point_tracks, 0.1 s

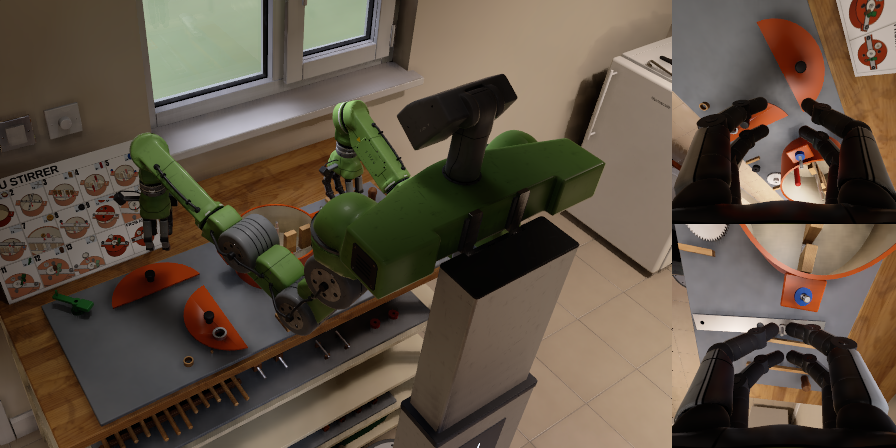R 15 -69 1915, -9 77 63, -72 -49 49, 6, tips 18 -13 144, 18 10 143, -18 10 143, -18 -8 143. L -419 33 1698, -7 75 66, -8 -66 75, 37, tips 18 27 147, 18 -26 147, -18 -26 147, -18 27 146. Base. Camera 1367, 7 -75 -65
0: (345.0, 160.5, 1.839)
1: (343.9, 199.7, 1.908)
2: (336.9, 195.1, 1.921)
3: (0.018, -0.013, 0.144)
4: (0.018, 0.010, 0.143)
5: (-0.018, 0.010, 0.143)
6: (-0.018, -0.008, 0.143)
10: (154.3, 197.9, 1.620)
11: (160.4, 229.1, 1.720)
12: (158.0, 245.1, 1.677)
13: (0.018, 0.027, 0.147)
14: (0.018, -0.026, 0.147)
15: (-0.018, -0.026, 0.147)
16: (-0.018, 0.027, 0.146)
base: (0.000, 0.000, 0.000)

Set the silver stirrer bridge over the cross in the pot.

0: (347.6, 174.3, 1.873)
1: (348.7, 212.9, 1.941)
2: (339.4, 205.7, 1.962)
3: (0.018, -0.017, 0.147)
4: (0.018, 0.018, 0.146)
5: (-0.018, 0.017, 0.146)
6: (-0.018, -0.017, 0.147)
10: (154.3, 197.9, 1.620)
11: (160.4, 229.1, 1.720)
12: (158.0, 245.1, 1.678)
13: (0.018, 0.026, 0.147)
